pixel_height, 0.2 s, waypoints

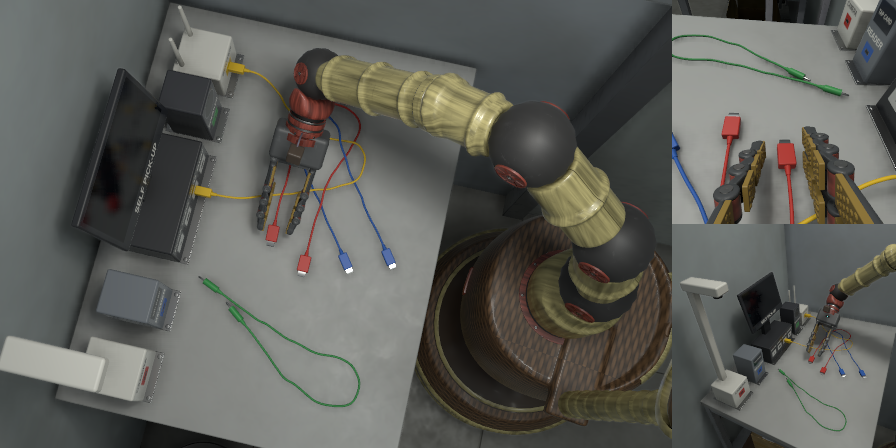R -97 1441 304, -27 63 -73, -96 -13 25, 38. Camera 1491, 0 98 20, 100 0 0

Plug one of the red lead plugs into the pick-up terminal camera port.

R276219045500497500493
